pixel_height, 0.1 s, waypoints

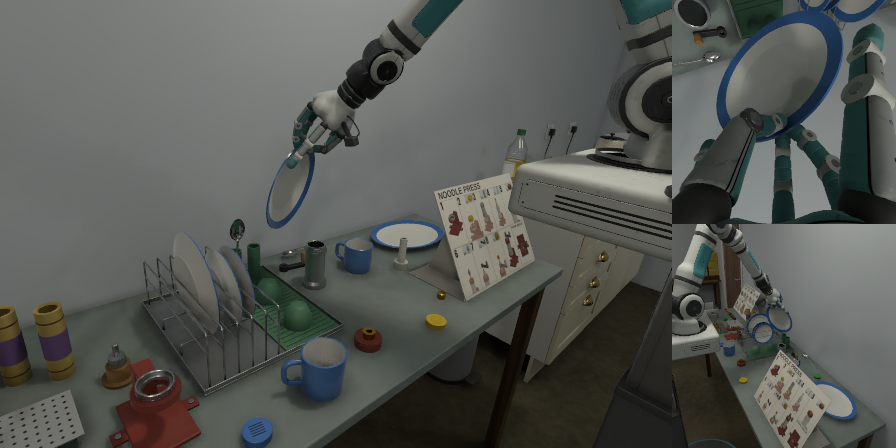R -68 168 899, -63 74 24, -69 -67 27, 0, tips 0 -8 145, 98 -32 141, 5 5 145, -6 5 145, -89 -29 145. Base. Camera 552, 2 37 93, 100 -6 0

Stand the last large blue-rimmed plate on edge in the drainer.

R285142395500479507510t500521484i501500499m486484485r513484486l500500500 B500501500
